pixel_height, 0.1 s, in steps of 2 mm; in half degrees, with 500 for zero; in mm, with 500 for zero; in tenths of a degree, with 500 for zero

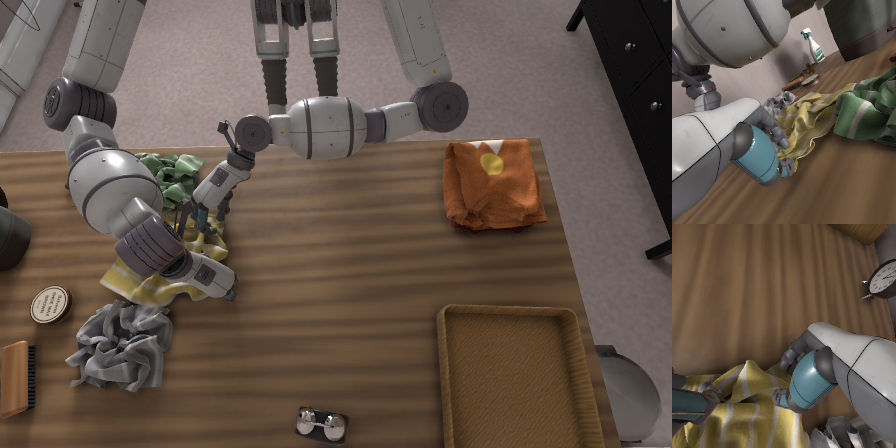R -343 829 244, -41 89 21, 78 47 -42, 35, tips 21 31 153, 30 86 154, 6 87 155. L -354 836 395, -22 93 -30, 54 37 76, 19, tips 23 -41 151, 29 -80 153, 6 -82 153. Base. Camera 1641, -5 91 41, 100 6 0

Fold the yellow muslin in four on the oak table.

R212277400502500501514t500500500i502518503m500509503 L215220401500500500506t499506502i500499501m500501501 B500500500
